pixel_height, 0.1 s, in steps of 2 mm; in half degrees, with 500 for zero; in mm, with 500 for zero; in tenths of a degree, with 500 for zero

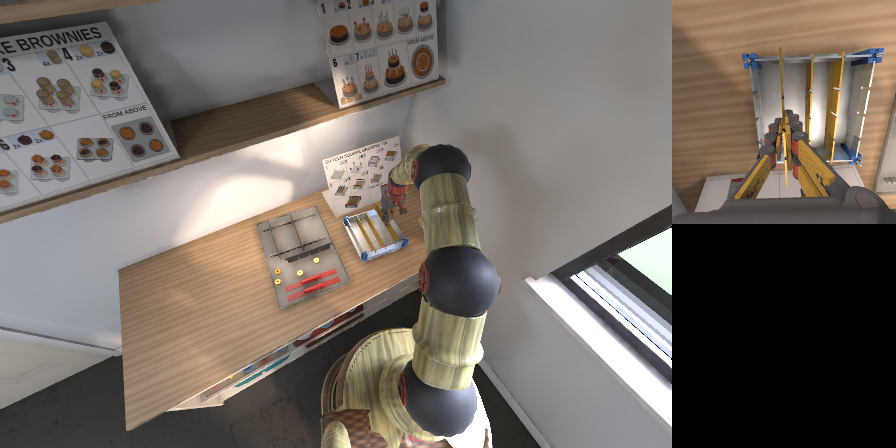R 237 940 662, 0 100 0, -93 0 -37, 2. Base. Camera 1866, 0 83 56, 100 0 0

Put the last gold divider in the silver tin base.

R386220460500500500498 B500500500
